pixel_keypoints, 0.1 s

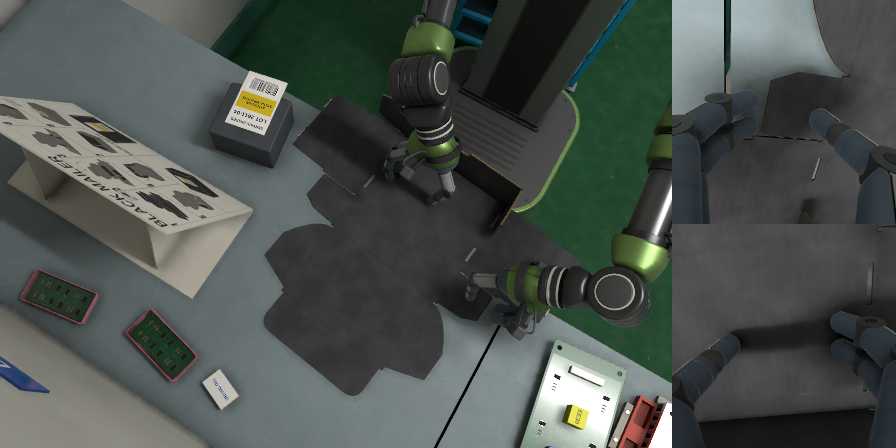R 143 -72 1072, -18 47 87, -78 -60 16, 72, tips 0 -44 145, 12 44 147, -12 45 146. L 254 135 987, -33 33 88, -83 -55 -10, 40, tips 0 29 146, 12 -28 146, -12 -28 147. Base. Camera 1812, 1 -32 -95

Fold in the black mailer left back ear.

R596387508596465508554419508t500498501i500500500m500499501 L690593505634606505660631504t500501500i500500500m500500500 B500500500
